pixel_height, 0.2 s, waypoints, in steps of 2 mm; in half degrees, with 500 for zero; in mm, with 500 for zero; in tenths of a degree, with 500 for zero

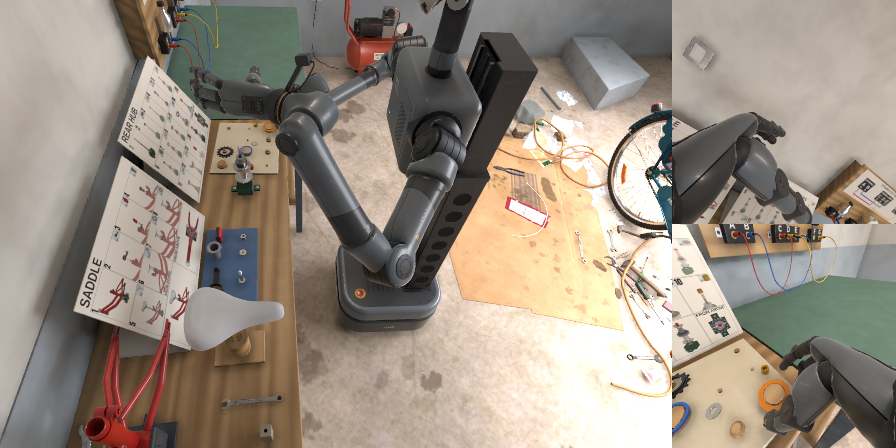R -175 904 1176, -45 80 -39, -55 9 83, 41, tips 17 7 124, 27 85 125, 6 44 75, -13 40 67. L -189 433 696, -44 16 88, 90 8 44, 96, tips 17 13 122, 29 -106 123, 6 -107 125, -18 -107 121. Base. Camera 1754, 5 79 61, 100 -7 0

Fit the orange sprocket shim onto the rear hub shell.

R272119423500500500499t500501500i500501500m500500501r500500500 L225073661500500500500 B500500500
